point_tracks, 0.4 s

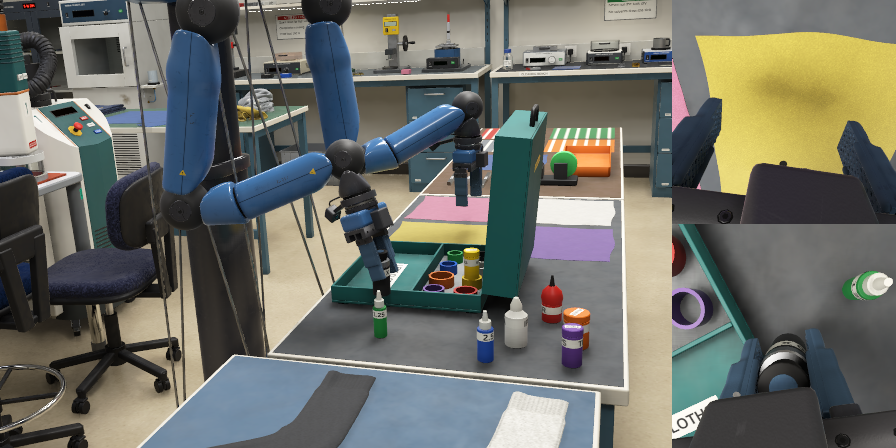R 90 88 1459, 33 94 6, -59 25 -77, 34. L 332 -69 1925, 7 96 28, -48 27 -83, 94. Base. Camera 586, -6 -96 -28
0: (361.8, 209.8, 1.452)
1: (390.4, 265.3, 1.480)
2: (374.9, 273.9, 1.438)
10: (467.1, 147.9, 1.891)
11: (460.2, 201.0, 1.877)
12: (475.6, 189.8, 1.972)
base: (0.000, 0.000, 0.000)

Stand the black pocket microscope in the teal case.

0: (378.0, 193.9, 1.519)
1: (404.0, 246.3, 1.553)
2: (394.8, 253.8, 1.512)
10: (467.2, 148.0, 1.892)
11: (460.2, 201.0, 1.877)
12: (475.7, 189.9, 1.972)
